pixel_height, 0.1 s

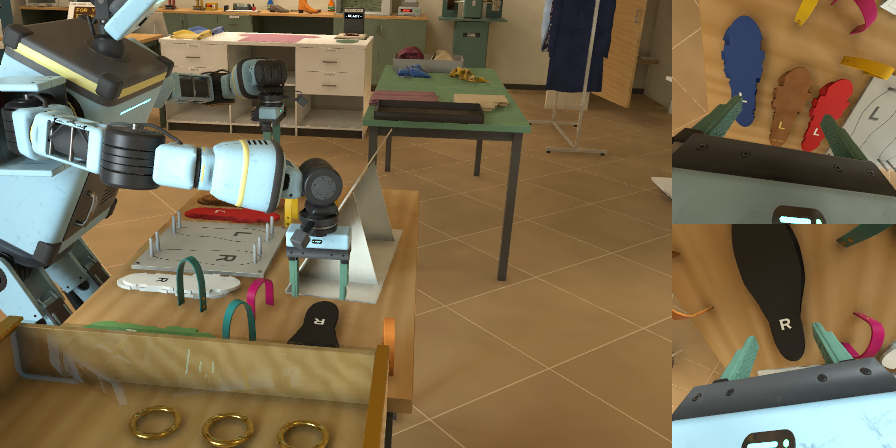R -22 554 1115, 1 100 0, -99 1 13, 76. L -169 476 1838, 1 100 -1, -11 -1 -99, 110. Base. Camera 636, 1 35 93, 100 -2 0

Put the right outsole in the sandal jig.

R318291079 L271147160 B500500500
